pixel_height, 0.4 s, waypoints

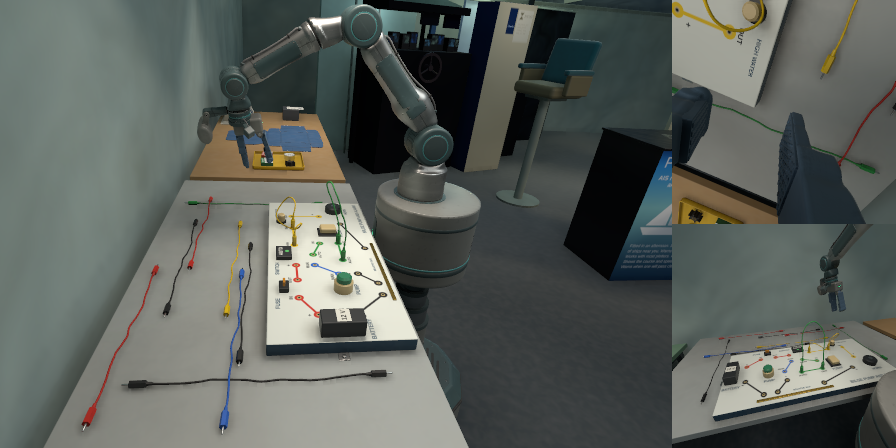R -241 417 1254, 11 97 21, -97 15 -19, 55. Base. Camera 629, 3 44 90, 100 -7 0

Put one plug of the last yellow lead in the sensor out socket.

R246168190508449484466 B500500500
